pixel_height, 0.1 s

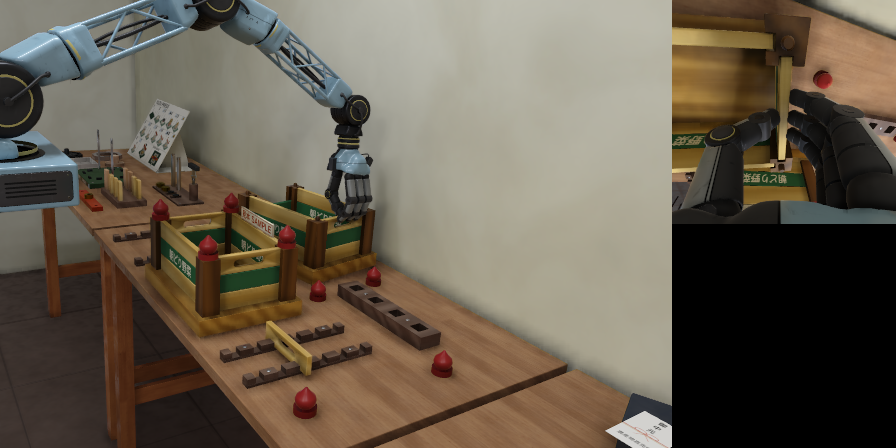R 60 475 1629, 2 99 -12, 71 -10 -70, 7, tips 0 -17 175, 30 13 178, 0 14 178, -30 14 178. Base. Camera 648, 2 30 95, 100 -7 0

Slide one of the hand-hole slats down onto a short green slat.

R344213169500500500501t500499500i500501500m500501500r500501500 B500500500
